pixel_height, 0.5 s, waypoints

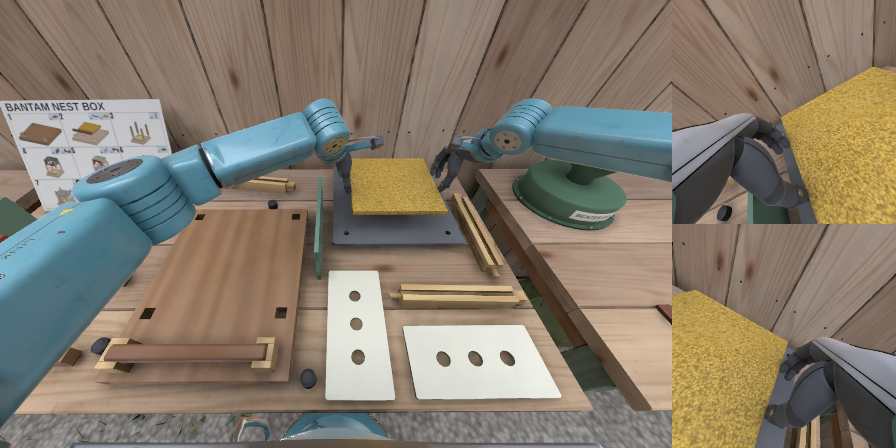R 267 367 485, -21 98 1, 13 2 99, 48, tips 12 18 124, 22 83 125, 7 79 124. L 26 367 484, 22 98 1, 13 -2 -99, 60, tips 15 -9 125, 24 -84 125, 6 -85 126. Base. Head 0 48. Camera 495, 0 74 67, 100 0 0

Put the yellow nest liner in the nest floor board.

R407177164500497501507t504495501i502499500m500505501 L310177164500501499496t502496500i500502500m500503499 B500500500
